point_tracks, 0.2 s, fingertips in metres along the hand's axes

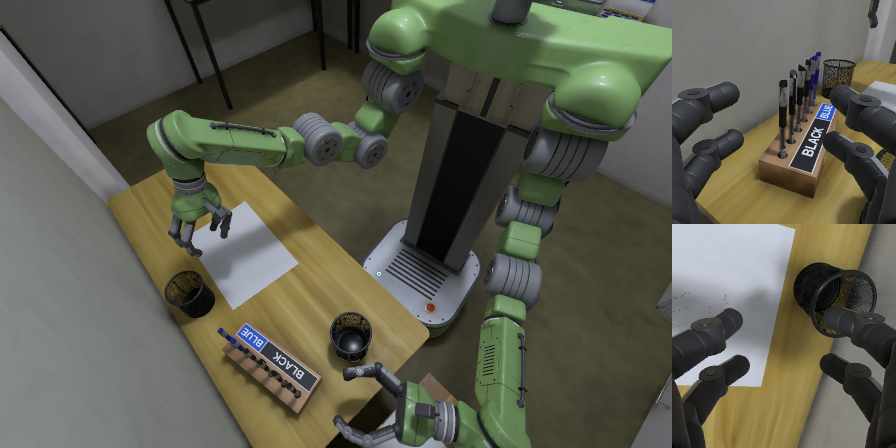R -294 32 733, -10 71 70, -58 53 -62, 53, tips 19 -34 146, 18 34 147, -18 34 147, -18 -34 147. L 18 305 570, -98 -15 16, 21 -80 56, 59, tips 18 38 147, 18 -37 147, -18 -37 147, -18 37 147. Base. Camera 805, -4 -58 -82
0: (193.7, 196.5, 0.649)
1: (217.7, 228.6, 0.756)
2: (191.0, 246.5, 0.711)
3 thumb: (0.019, -0.034, 0.146)
4 index: (0.018, 0.034, 0.147)
5 middle: (-0.018, 0.034, 0.147)
6 ring: (-0.018, -0.034, 0.147)
10: (414.7, 413.7, 0.551)
11: (349.5, 373.2, 0.592)
12: (340.7, 422.9, 0.547)
13 thumb: (0.018, 0.038, 0.147)
14 index: (0.018, -0.037, 0.147)
15 middle: (-0.018, -0.037, 0.147)
16 ring: (-0.018, 0.037, 0.147)
base: (0.000, 0.000, 0.000)

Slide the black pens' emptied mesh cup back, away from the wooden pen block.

0: (199.4, 187.9, 0.645)
1: (223.4, 221.0, 0.752)
2: (196.8, 238.9, 0.707)
4 index: (0.018, 0.035, 0.147)
5 middle: (-0.018, 0.035, 0.147)
6 ring: (-0.018, -0.033, 0.147)
10: (414.5, 413.8, 0.551)
11: (349.3, 373.2, 0.592)
12: (340.4, 423.2, 0.547)
14 index: (0.018, -0.038, 0.147)
15 middle: (-0.018, -0.038, 0.147)
16 ring: (-0.018, 0.038, 0.147)
